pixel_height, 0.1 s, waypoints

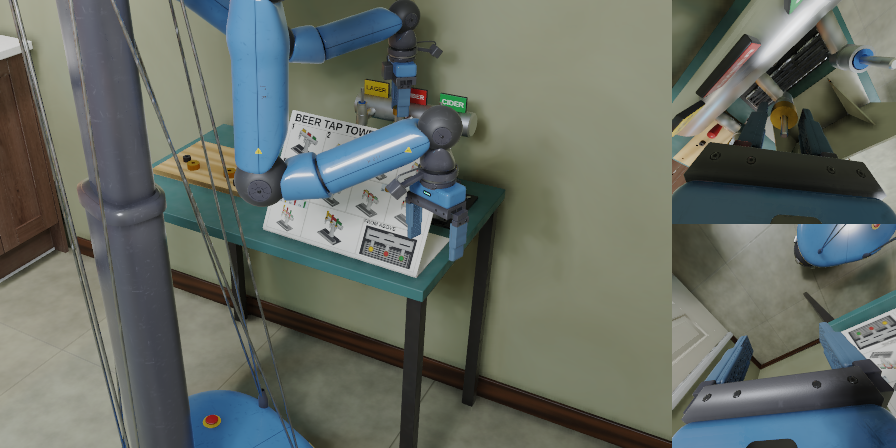R 176 733 1197, 2 100 0, -64 1 76, 94. L 152 698 1762, 0 100 0, 17 0 -99, 44. Base. Camera 969, 0 50 86, 100 1 0

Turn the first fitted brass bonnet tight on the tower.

R434240235501500500500 L399107270500501500460 B500500500
